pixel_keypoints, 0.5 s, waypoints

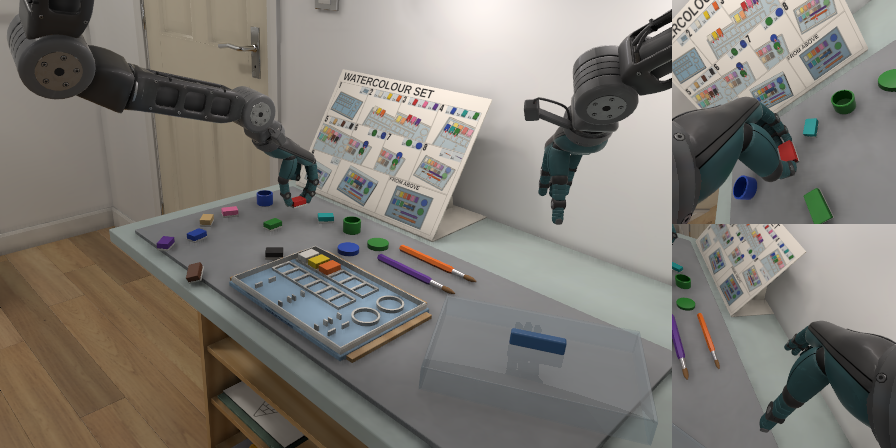R 329 -34 905, -3 92 40, 19 -39 90, 96, tips 15 -12 123, 21 106 124, 4 106 125, -13 107 122. L -79 -54 1225, -4 91 40, -72 26 -65, 27, tips 15 -25 124, 24 -67 126, 7 -68 125, -10 -40 60. Base. Camera 507, 3 -91 -41

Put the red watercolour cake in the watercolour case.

R728350500 L480400399472495406485489400t501487497i499509498m499505499r500499497 B500500500
